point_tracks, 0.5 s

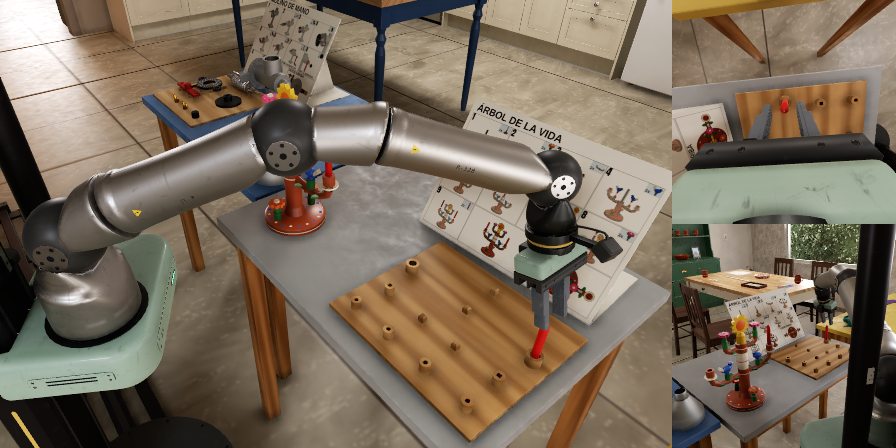R 331 139 782, 17 90 40, -81 36 -47, 35. Base. Camera 1514, -1 -80 -60
0: (550.0, 244.2, 0.734)
1: (560.7, 305.1, 0.795)
2: (538.7, 321.1, 0.769)
base: (0.000, 0.000, 0.000)

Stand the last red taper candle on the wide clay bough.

0: (542.5, 267.3, 0.761)
1: (551.1, 326.3, 0.819)
2: (534.6, 338.7, 0.800)
